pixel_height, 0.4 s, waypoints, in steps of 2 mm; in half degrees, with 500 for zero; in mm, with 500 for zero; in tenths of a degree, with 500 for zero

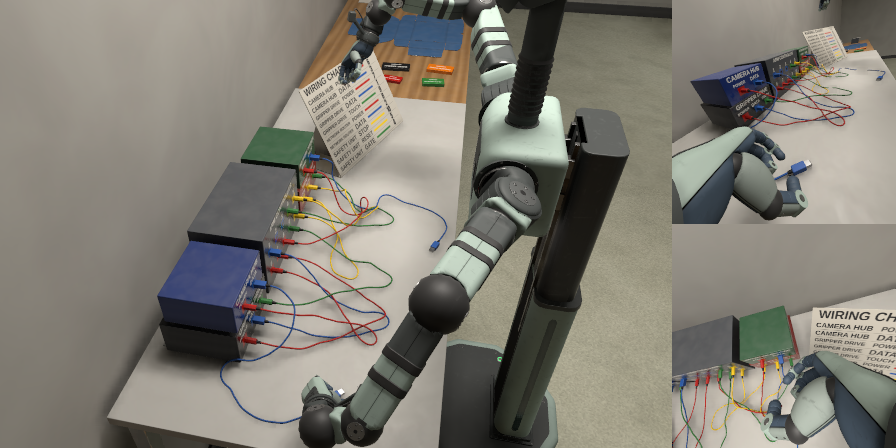R 29 710 1435, -9 53 -84, -55 68 49, 14, tips 14 20 91, 14 58 91, 6 36 62, -8 34 55. L -7 979 631, 46 81 36, 63 -2 -77, 15, tips 14 -20 90, 14 -59 92, 6 -37 62, -8 -34 55. Base. Camera 1867, -1 65 76, 100 1 0

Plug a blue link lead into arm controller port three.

R348081578500500500501t500500500i500501500m500500500r500500500 L338403434500507501501t500500500i500500500m500500499r500500500
